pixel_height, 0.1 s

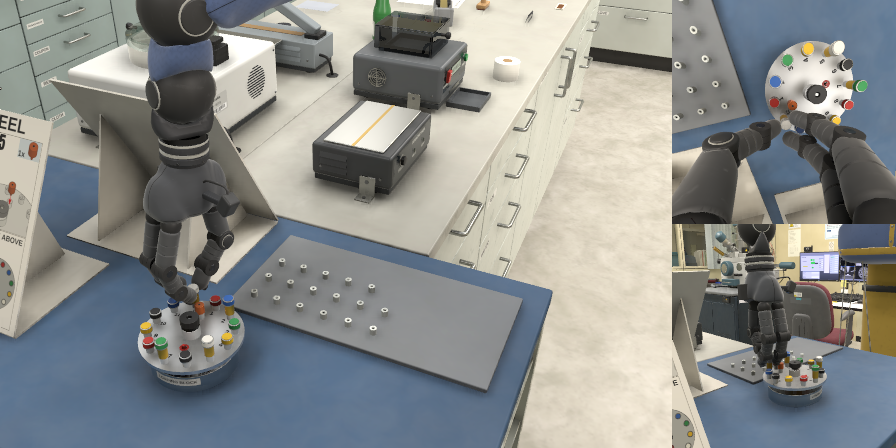R -194 572 738, -6 100 -7, -66 -9 -74, 5, tips 0 -15 177, 15 16 178, -15 9 177. Base. Camera 659, 0 55 84, 100 0 0

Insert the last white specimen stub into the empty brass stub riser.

R190279087500500500505t500497500i500503500m500504500 B500500500
